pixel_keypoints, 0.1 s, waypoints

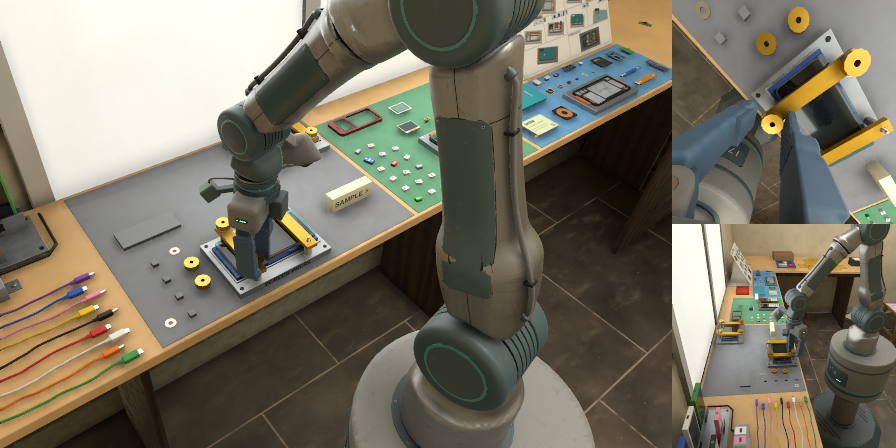R -126 48 963, -6 73 68, 27 -65 71, 34. Base. Camera 760, 6 -73 -68

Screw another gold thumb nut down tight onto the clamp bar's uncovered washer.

R422461499418558501429527497
